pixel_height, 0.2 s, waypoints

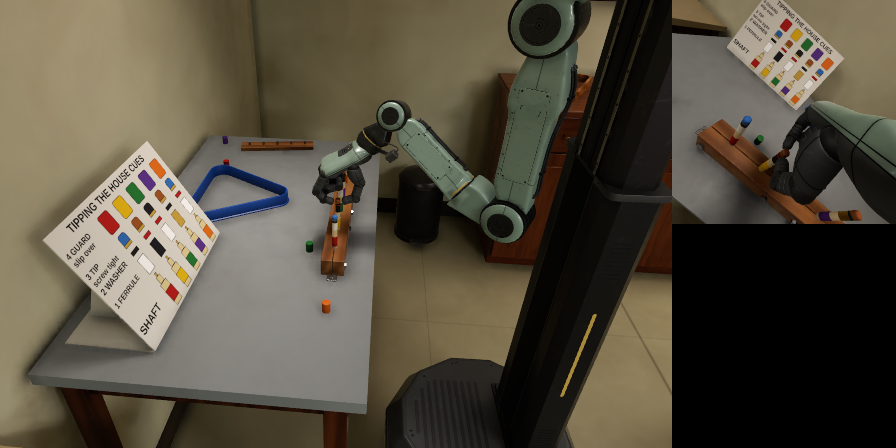R 8 648 1065, -3 100 0, -100 -4 -4, 8, tips 23 36 128, 24 73 131, 8 54 76, -14 52 68. Base. Camera 767, 0 55 83, 100 -1 0

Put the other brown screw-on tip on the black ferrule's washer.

R336199131500500500510t500494500i499509500m500498509r500498506 B500500500
